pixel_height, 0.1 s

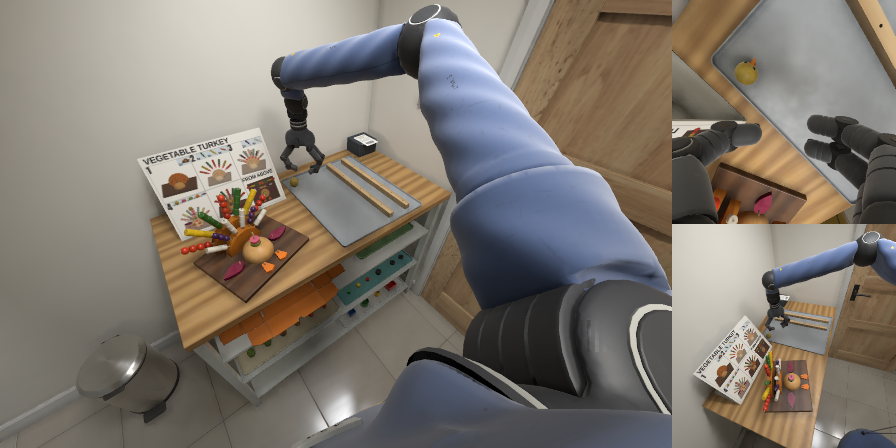R -133 541 873, 0 100 -1, 99 -1 -16, 47, tips 0 -36 159, 15 34 160, -15 34 160. Base. Camera 667, 0 69 72, 100 0 0

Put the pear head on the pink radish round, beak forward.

R302168106502512499500t500500500i500500500m500500500 B500500500
